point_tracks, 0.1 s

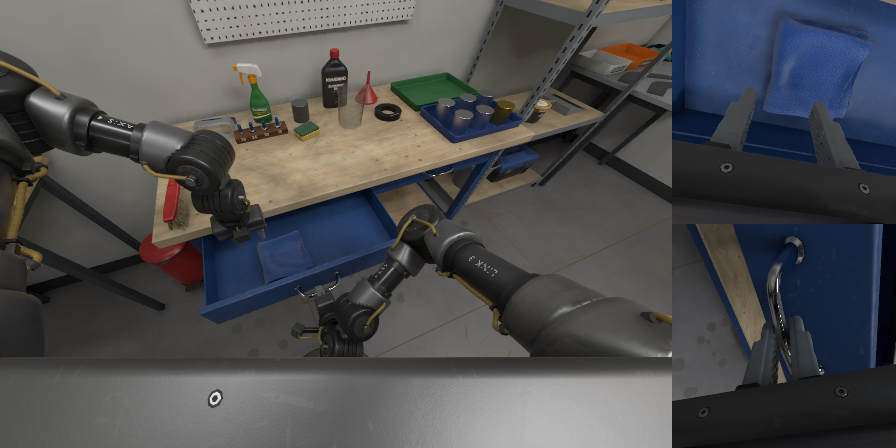R -49 204 669, -29 -31 91, -19 -91 -37, 12. L -234 38 616, -6 44 90, 93 -30 20, 50. Base. Head 0 54. Camera 1460, 0 -58 -81
0: (329.4, 319.4, 0.561)
1: (319.9, 295.5, 0.675)
2: (317.5, 287.1, 0.664)
10: (235.0, 216.7, 0.508)
11: (262.6, 233.0, 0.623)
12: (237.0, 240.8, 0.609)
base: (0.000, 0.000, 0.000)
head: (-0.001, 0.951)

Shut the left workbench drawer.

0: (329.0, 319.9, 0.560)
1: (319.0, 294.6, 0.672)
2: (317.4, 289.3, 0.665)
10: (233.1, 214.0, 0.501)
11: (261.3, 231.2, 0.616)
12: (235.3, 239.1, 0.601)
head: (0.002, 0.951)
